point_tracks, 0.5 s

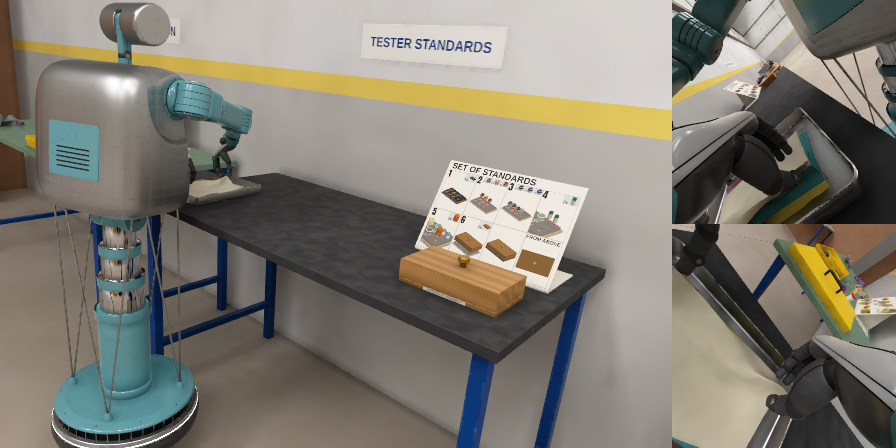R -454 -204 2165, 15 95 28, -81 -4 58, 27, tips 15 26 124, 21 67 125, 4 68 126. L -575 -164 2007, 9 98 18, -81 -3 59, 26, tips 15 -26 124, 21 -67 126, 4 -67 125. Base. Camera 548, 8 -95 -30
0: (217.6, 144.0, 2.132)
1: (227.9, 172.9, 2.151)
2: (220.0, 173.1, 2.178)
3: (0.015, 0.026, 0.124)
4: (0.021, 0.067, 0.125)
5: (0.004, 0.068, 0.126)
10: (179.1, 148.0, 1.986)
11: (179.6, 179.9, 2.021)
12: (187.4, 179.8, 1.994)
13: (0.015, -0.026, 0.124)
14: (0.021, -0.067, 0.126)
15: (0.004, -0.067, 0.125)
base: (0.000, 0.000, 0.000)

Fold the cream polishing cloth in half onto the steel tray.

0: (218.6, 136.0, 2.119)
1: (228.1, 165.4, 2.142)
2: (220.2, 165.2, 2.169)
3: (0.015, 0.025, 0.124)
4: (0.021, 0.068, 0.125)
5: (0.004, 0.068, 0.125)
10: (180.0, 139.7, 1.972)
11: (179.8, 171.7, 2.010)
12: (187.7, 172.0, 1.983)
15: (0.004, -0.068, 0.125)
